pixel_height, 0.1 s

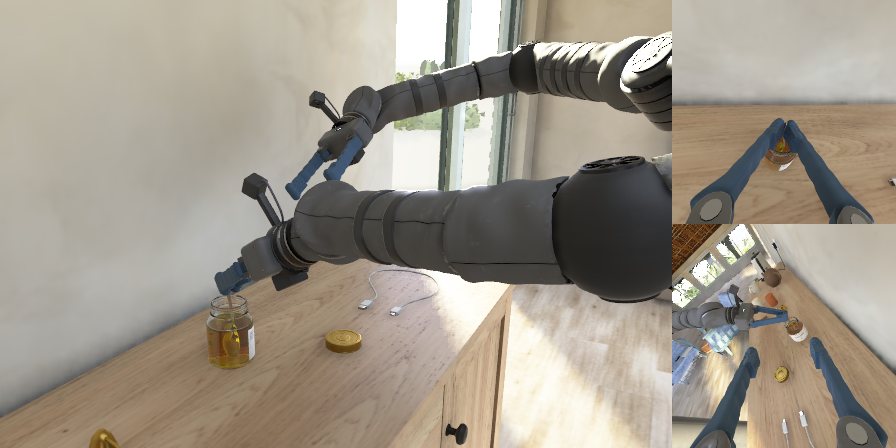R -40 211 1005, -41 43 -80, -73 38 58, 80. L -156 315 796, -63 52 58, 68 -1 74, 1. Camera 445, 0 27 96, 100 0 0

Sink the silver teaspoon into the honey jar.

R312182234 L228283125500500500499
